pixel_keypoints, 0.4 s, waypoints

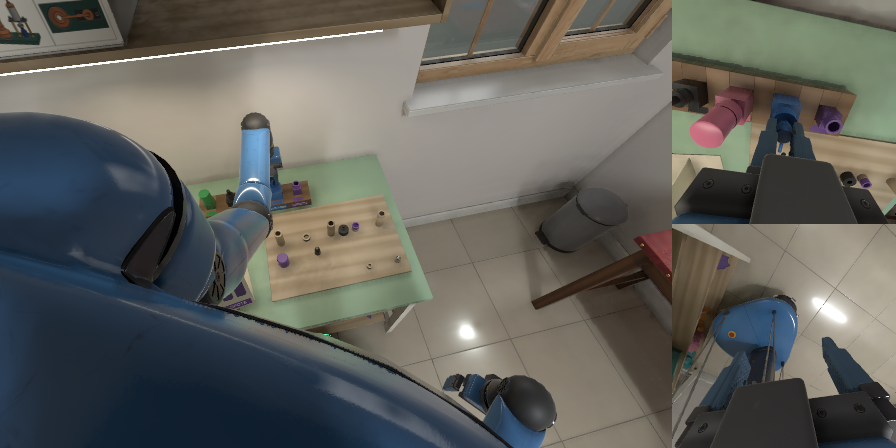R 304 398 647, 0 51 86, 82 49 -29, 94. L -220 -154 979, 0 51 86, 98 -18 10, 20. Base. Head 30 59. Camera 891, 0 -51 -86

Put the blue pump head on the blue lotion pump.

R657761500 L428394500443430501427433500 B500500500
